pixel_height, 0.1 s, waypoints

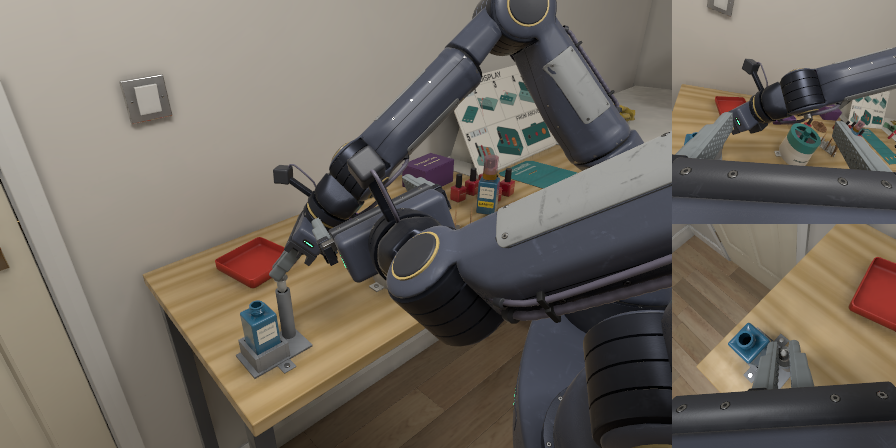R -122 419 644, -63 77 8, 13 0 99, 11. L 19 241 495, -22 16 96, 92 -30 26, 110. Base. Camera 564, -3 47 88, 100 7 0

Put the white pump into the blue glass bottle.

R275244191499499501489 L366205323500500500500 B500499500
